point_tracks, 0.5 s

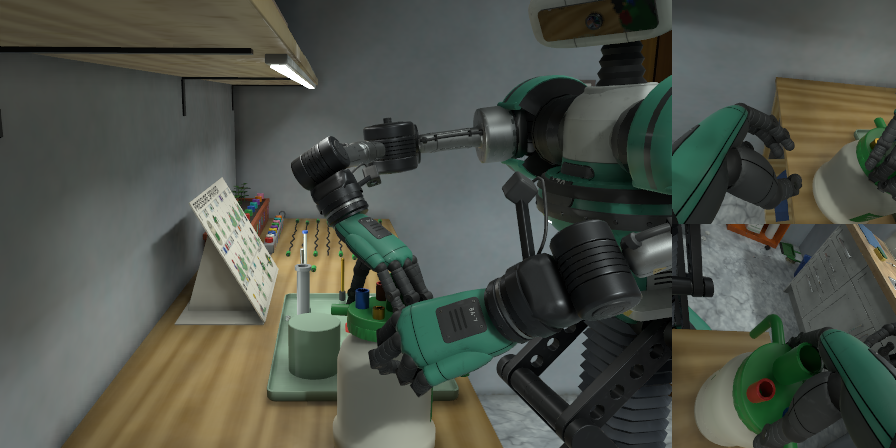R 68 120 827, -2 97 23, 80 15 -58, 96, tips 14 -11 123, 22 106 124, 4 105 125, -12 103 122, -28 101 104. L 83 137 642, -9 53 84, 98 -10 17, 27, tips 15 -26 124, 24 -68 125, 6 -68 125, -10 -41 66, -21 -39 60. Base. Camera 474, 1 -98 -20
0: (388.4, 225.6, 0.800)
1: (350.3, 301.9, 0.861)
2: (422.8, 321.9, 0.793)
3: (0.014, -0.011, 0.123)
4: (0.022, 0.106, 0.124)
5: (0.004, 0.105, 0.125)
6: (-0.012, 0.103, 0.122)
7: (-0.028, 0.101, 0.104)
10: (441.5, 306.3, 0.540)
11: (435.5, 350.4, 0.646)
12: (392.5, 356.4, 0.638)
13: (0.015, -0.026, 0.124)
14: (0.024, -0.068, 0.125)
15: (0.006, -0.068, 0.125)
16: (-0.010, -0.041, 0.066)
17: (-0.021, -0.039, 0.060)
base: (0.000, 0.000, 0.000)

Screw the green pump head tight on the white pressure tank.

0: (389.1, 232.8, 0.800)
1: (371.8, 304.6, 0.877)
2: (402.9, 333.5, 0.779)
3: (0.018, 0.057, 0.116)
4: (0.020, 0.070, 0.128)
5: (0.004, 0.086, 0.126)
6: (-0.012, 0.102, 0.122)
7: (-0.028, 0.102, 0.104)
10: (440.7, 307.2, 0.539)
11: (434.9, 351.1, 0.645)
12: (391.9, 357.2, 0.637)
17: (-0.020, -0.039, 0.059)
base: (0.000, 0.000, 0.001)
